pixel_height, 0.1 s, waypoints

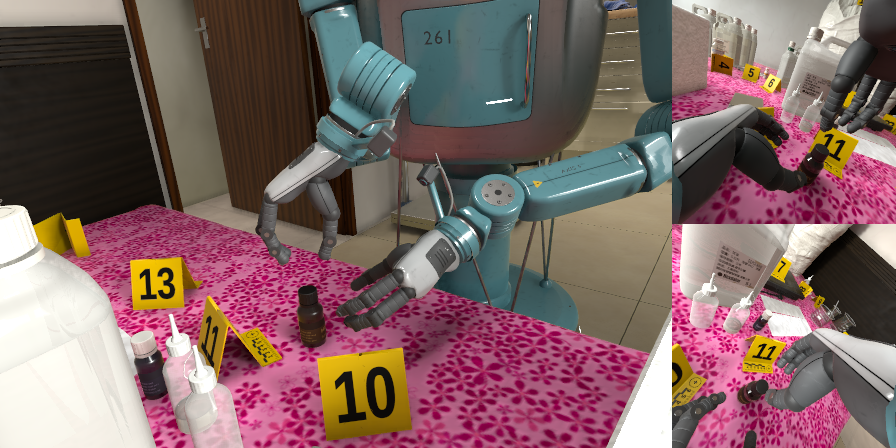R -63 226 510, 0 100 0, -100 0 6, 36, tips 15 21 124, 21 73 125, 4 73 125. L -3 291 496, -85 50 19, 23 1 97, 56, tips 15 -12 125, 21 -82 126, 4 -82 125. Camera 363, -3 35 93, 100 9 0

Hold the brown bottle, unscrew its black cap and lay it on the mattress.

R302251136499500500499t500500500i500500500m500500500 L341306056500500500491t500497500i500503500m500503500
